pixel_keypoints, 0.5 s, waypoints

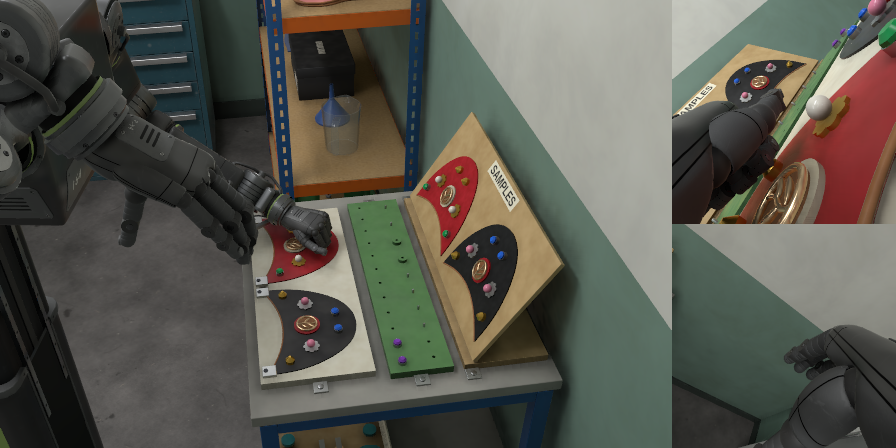R -124 11 617, 2 80 61, 100 1 -5, 81, tips 13 -10 103, 18 89 104, 3 90 105, -11 90 102, -24 88 86. L -15 63 1469, 56 75 35, -64 12 76, 0, tips 45 -84 66, 19 -39 47, 4 -38 45, -10 -35 40, -24 -35 38. Base. Camera 923, -2 -80 -60

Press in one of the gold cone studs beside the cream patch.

R332322504295513503415516503 L457473499487544501496541498t500500500i500498499m500497499r500498499l500499498 B500500500
